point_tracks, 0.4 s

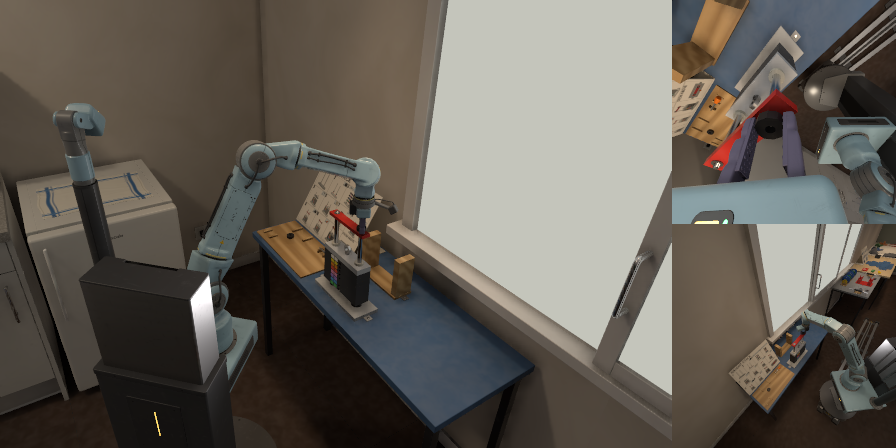R 82 17 1523, -3 86 50, -1 50 -87, 28. Base. Camera 1108, 3 -86 -50
0: (363.3, 194.2, 1.463)
1: (360.8, 224.4, 1.544)
2: (361.4, 232.2, 1.502)
base: (0.000, 0.000, 0.000)

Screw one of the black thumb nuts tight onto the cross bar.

0: (365.1, 194.7, 1.456)
1: (360.3, 224.1, 1.542)
2: (364.7, 233.8, 1.492)
